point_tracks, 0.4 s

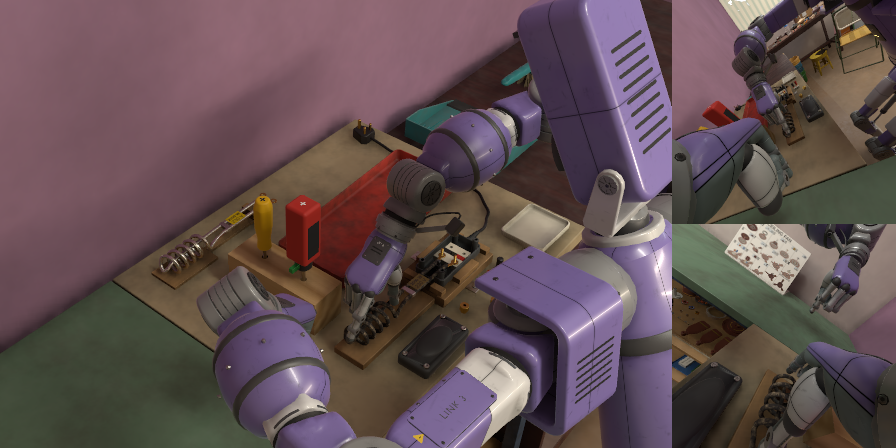R 59 147 1421, -4 79 62, -65 45 -62, 66, tips 15 -9 124, 15 102 125, 6 43 74, -10 41 66. L -60 191 1241, -2 77 64, -49 55 -68, 0, tips 21 -44 80, 17 -46 124, 6 -44 75, -10 -40 66. Base. Camera 1926, 2 -77 -64
0: (377.2, 257.9, 1.347)
1: (388.6, 301.7, 1.448)
2: (354.8, 329.5, 1.394)
3: (0.015, -0.009, 0.124)
4: (0.015, 0.102, 0.125)
5: (0.006, 0.043, 0.074)
6: (-0.010, 0.041, 0.066)
10: (291.4, 299.0, 1.165)
11: (288.2, 365.2, 1.235)
12: (295.7, 355.8, 1.248)
13: (0.021, -0.044, 0.080)
14: (0.017, -0.046, 0.124)
15: (0.006, -0.044, 0.075)
16: (-0.010, -0.040, 0.066)
base: (0.000, 0.000, 0.000)

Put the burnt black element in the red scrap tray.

0: (377.2, 257.7, 1.347)
1: (385.3, 304.3, 1.442)
2: (358.3, 326.5, 1.400)
3: (0.015, 0.003, 0.125)
4: (0.015, 0.091, 0.126)
5: (0.006, 0.044, 0.074)
10: (291.4, 298.9, 1.165)
11: (288.3, 365.1, 1.235)
12: (295.8, 355.7, 1.248)
14: (0.017, -0.047, 0.125)
16: (-0.010, -0.040, 0.067)
